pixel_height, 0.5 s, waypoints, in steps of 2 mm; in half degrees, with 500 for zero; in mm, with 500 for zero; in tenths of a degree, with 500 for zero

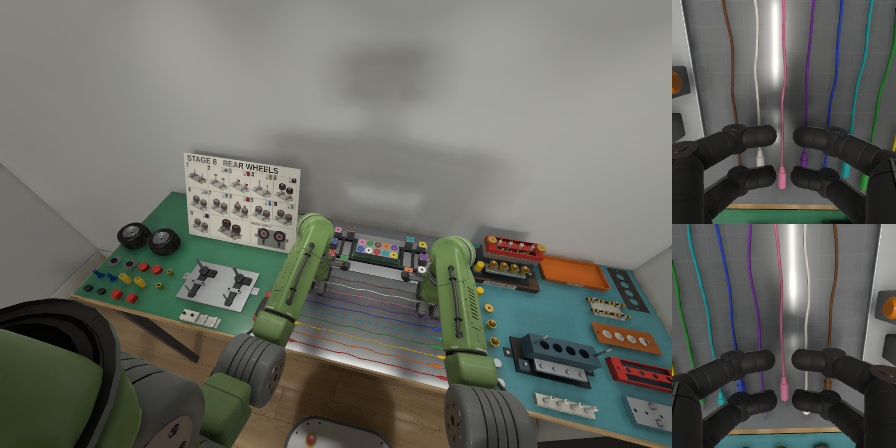R 260 736 339, 0 100 0, 24 0 97, 12, tips 18 -14 131, 18 14 130, -18 14 130, -18 -14 130. L -50 735 409, 0 100 0, -24 0 -97, 12, tips 18 14 130, 18 -14 130, -18 -14 130, -18 14 130. Base. Camera 1627, 0 75 66, 100 0 0

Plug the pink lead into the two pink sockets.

R420309425500498500501t500500500i500500500m500500500r500500500 L320288426500499500501t500501500i500500500m500500500r500500500 B500500500
